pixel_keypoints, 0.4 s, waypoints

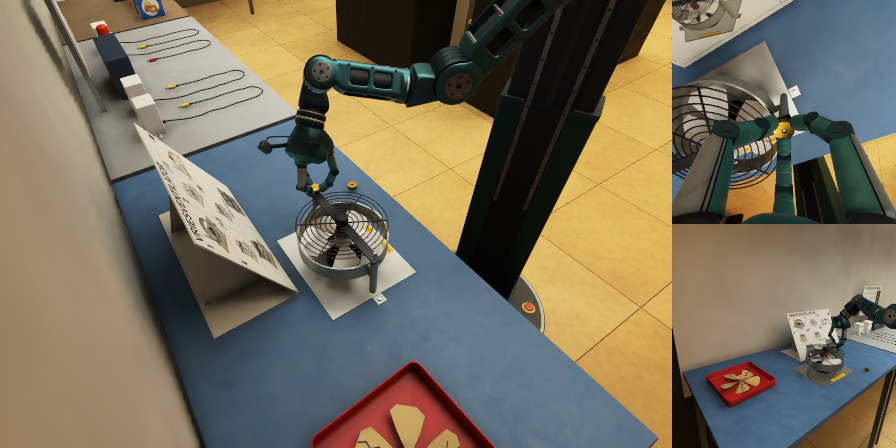R -50 -84 893, 4 69 72, 39 -68 62, 17, tips 0 -16 151, 15 8 151, -15 9 152. Base. Camera 717, -4 -69 -72

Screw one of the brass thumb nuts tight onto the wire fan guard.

R472376500473455492482431507t500535474i459477460m544475454 B500500500
